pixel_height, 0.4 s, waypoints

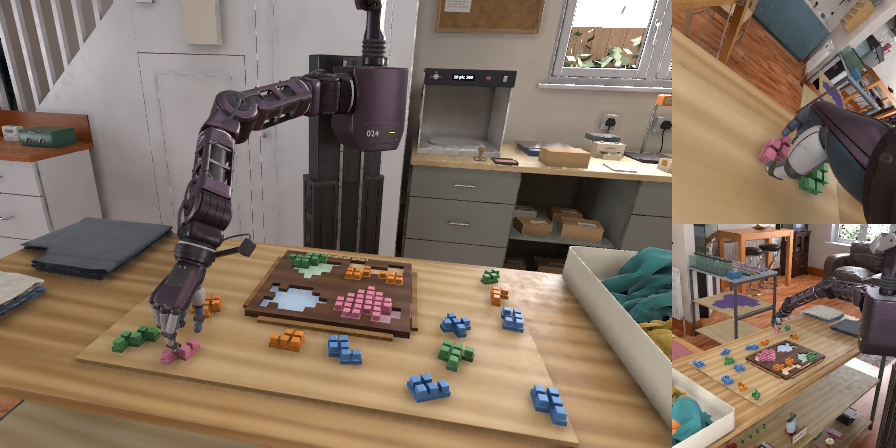R -227 403 522, 0 100 0, -34 0 -94, 26, tips 12 13 104, 12 66 105, 6 37 62, -8 33 55, -18 32 50. Base. Camera 444, 1 36 93, 100 -3 0

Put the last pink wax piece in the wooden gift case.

R187341030500499500476t501507500i500491501m500499499r500500499l501500499 B500500500
